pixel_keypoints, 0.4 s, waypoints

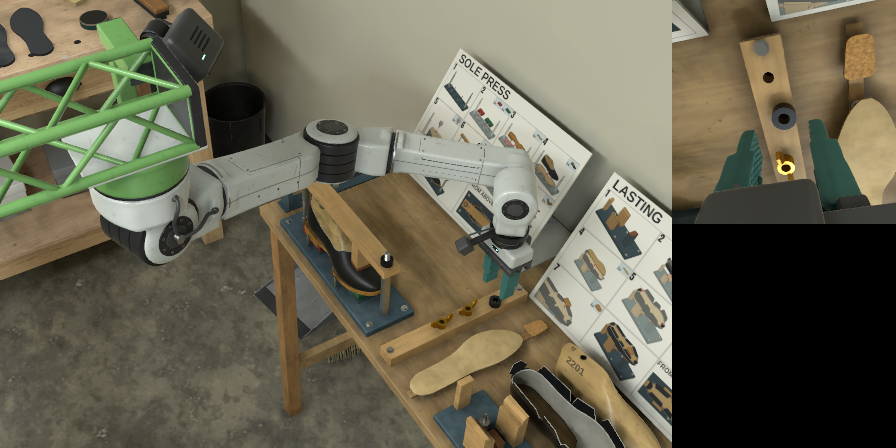R 308 112 1628, 0 72 70, 50 60 -62, 40. Base. Camera 1302, 0 -72 -70

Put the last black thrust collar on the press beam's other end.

R666546521649595520667625520 B500500500
